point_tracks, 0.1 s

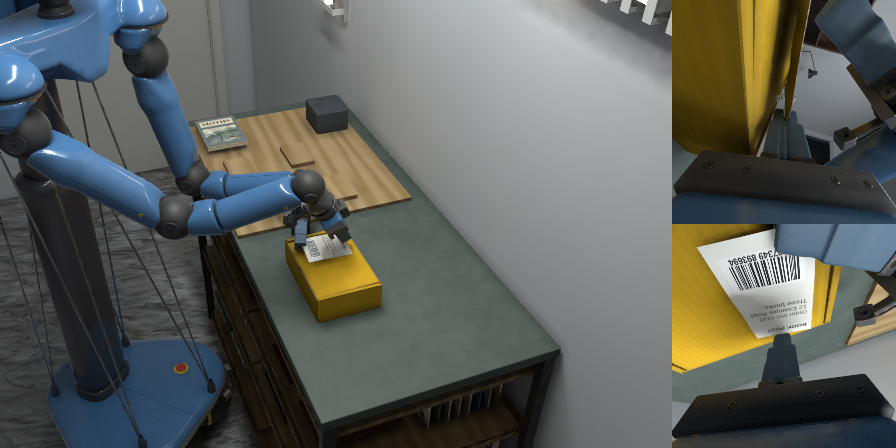R 20 30 1787, 36 51 78, -35 -71 62, 0. L -88 48 1790, 1 70 -71, 7 -71 -70, 5. Base. Camera 1189, 1 -81 -59
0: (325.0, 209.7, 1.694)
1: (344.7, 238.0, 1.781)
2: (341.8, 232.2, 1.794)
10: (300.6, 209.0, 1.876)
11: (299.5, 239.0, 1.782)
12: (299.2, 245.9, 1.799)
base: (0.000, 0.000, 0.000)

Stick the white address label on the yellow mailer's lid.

0: (325.1, 216.3, 1.707)
1: (344.7, 244.0, 1.795)
2: (341.7, 238.1, 1.808)
10: (300.9, 210.7, 1.878)
11: (299.9, 240.9, 1.784)
12: (299.6, 247.6, 1.801)
